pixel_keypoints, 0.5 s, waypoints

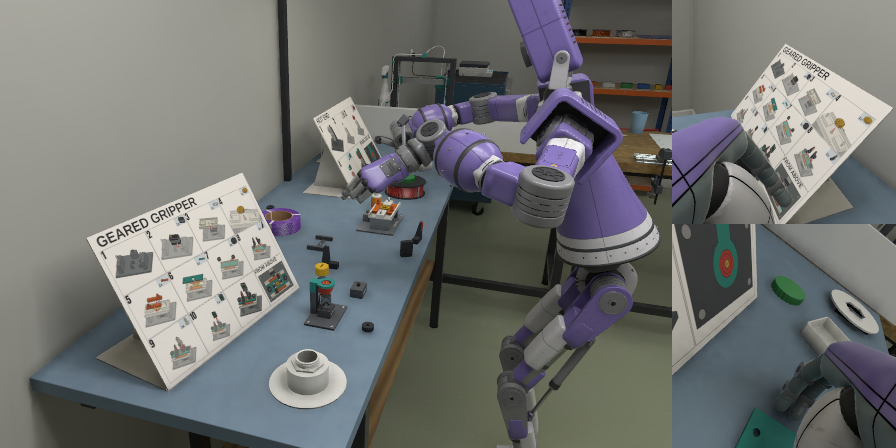R 240 -175 2054, 0 92 39, 31 -37 88, 53, tips 15 13 124, 24 81 125, 7 81 125, -10 41 66. L 34 -71 1264, -56 48 67, 61 -30 73, 10, tips 15 -29 124, 16 -65 126, 6 -43 74, -10 -40 66. Base. Camera 657, 0 -92 -39

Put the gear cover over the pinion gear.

R565382500561434503565426498t500505500i500495500m500495500r500499499 L546410500519450502509456498t500500500i500500500m500500500r500500500 B500500500
